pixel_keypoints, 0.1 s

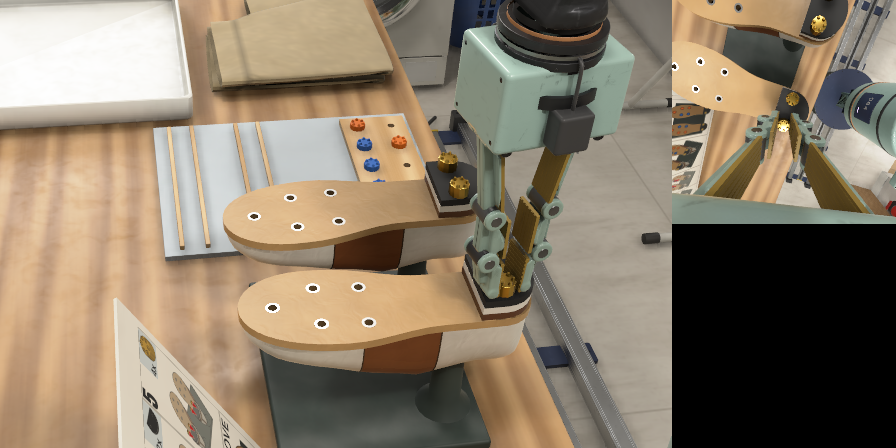R 160 40 1031, -6 78 62, 93 -18 31, 20. Base. Camera 1737, 5 -78 -62

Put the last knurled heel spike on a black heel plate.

R688407500653560506684562494 B500500500
